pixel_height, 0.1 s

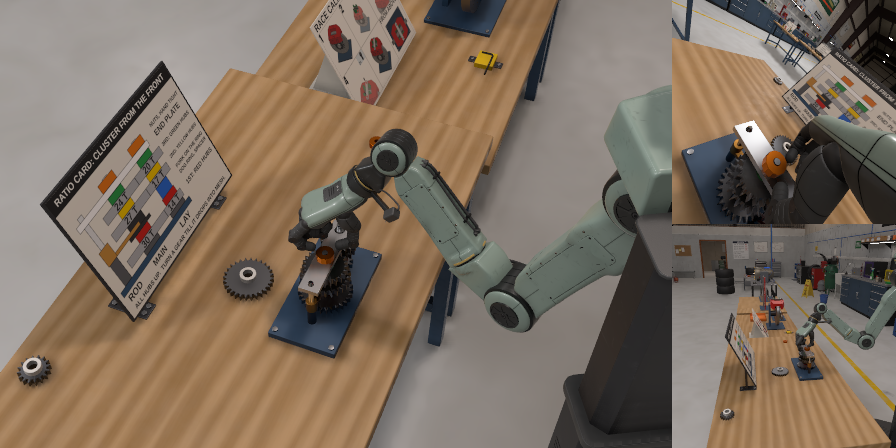R -20 1333 1128, 0 100 0, -100 0 -6, 20, tips 23 30 129, 23 84 131, 8 52 90, -13 48 79. Base. Camera 1464, 0 75 67, 100 0 0

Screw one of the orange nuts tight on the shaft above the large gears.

R317254132500500500499t500500500i500499500m499500500r500500500 B500500499
